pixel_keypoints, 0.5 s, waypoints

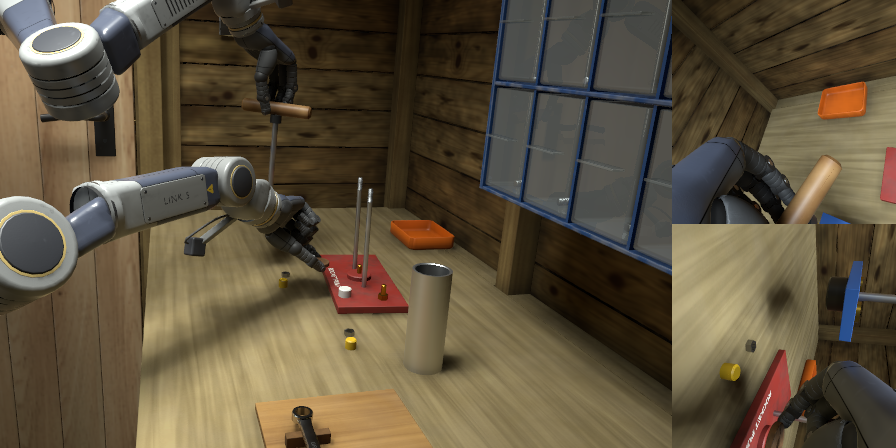R -33 57 963, 70 65 30, -15 -28 95, 19, tips 15 23 124, 15 69 125, 6 45 63, -10 42 56, -22 42 51. L -106 -203 1034, -5 96 27, -58 19 -79, 19, tips 17 -25 125, 21 -64 125, 5 -54 126, -13 -54 122, -28 -57 109. Base. Camera 377, 5 -96 -27

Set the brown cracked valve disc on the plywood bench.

R388515457447595465446586452t501510498i501491498m500500500r499501500l501500500 L440213499434322505442321494t498488497i501502500m500511494r500500500l500500500 B500500500
